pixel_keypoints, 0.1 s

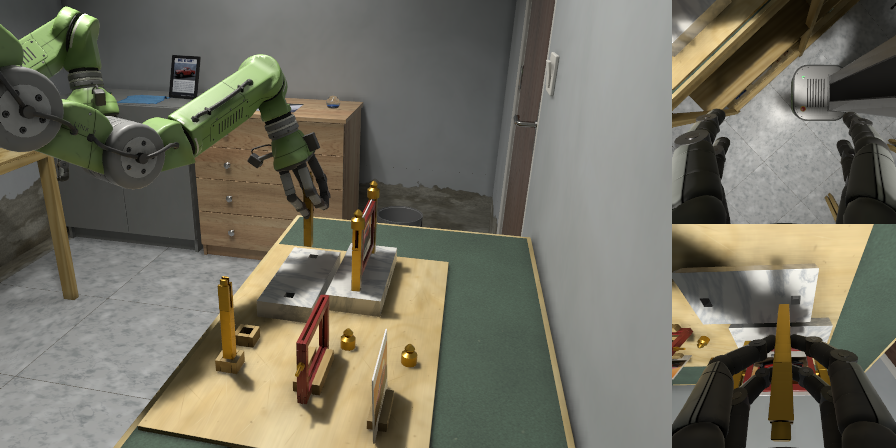R -39 -33 1104, 37 89 26, 23 -36 90, 9, tips 18 -13 146, 18 12 146, -18 5 143, -18 -5 143. L -444 -107 1100, 15 98 14, -83 20 -52, 126, tips 18 74 147, 18 -74 147, -18 -74 147, -18 74 147. Base. Camera 549, 1 -92 -38

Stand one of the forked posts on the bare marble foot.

R458390516481477521484471513t500524488i500467481m500475485r500525485 L256321500228424500307407500 B500500500
